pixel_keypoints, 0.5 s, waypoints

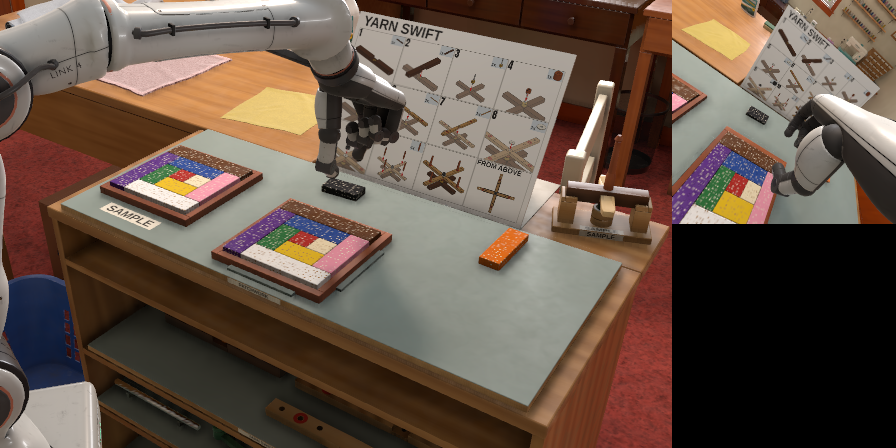R 13 -93 1228, -6 86 50, 54 -40 74, 36, tips 19 27 165, 21 107 167, 9 62 104, -14 58 89, -31 57 79. Base. Camera 1563, 1 -85 -52

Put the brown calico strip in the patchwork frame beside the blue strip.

R557279448542405451562383455t502499501i500501500m500499502r500499505l501500505 B500500500
